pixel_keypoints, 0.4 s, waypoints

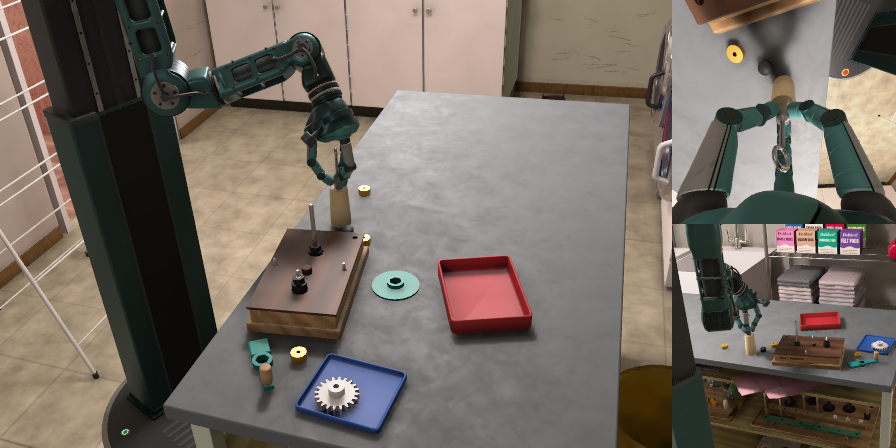R 2 -91 1383, 8 85 52, -55 -39 74, 11, tips 0 -15 152, 11 7 152, -12 7 152. Base. Camera 747, -7 -85 -52

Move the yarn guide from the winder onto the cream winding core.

R495345500506435498495424503t500495500i505503500m495503500 B500500500
